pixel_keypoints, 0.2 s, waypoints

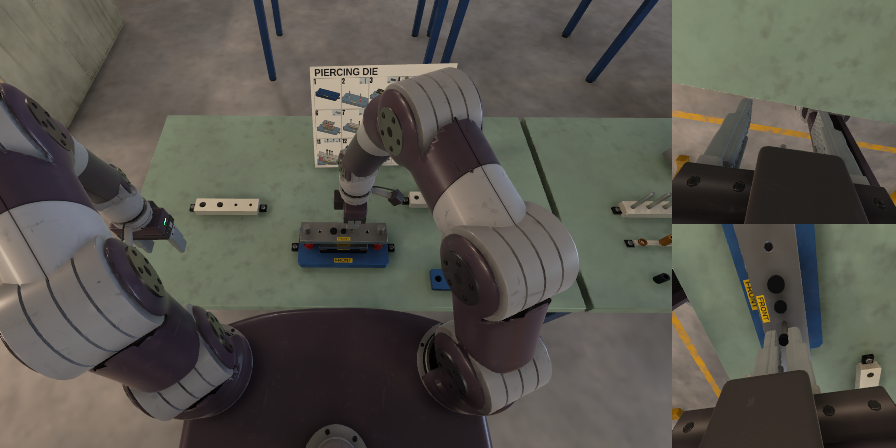R 41 -7 818, -1 48 88, 1 -88 48, 10. L -384 47 745, 0 49 87, 100 -1 0, 63. Base. Head -1 61. Camera 1730, 0 -48 -88

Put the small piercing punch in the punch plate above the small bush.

R517464531516508530515497524 L301490500 B500500500 E500500
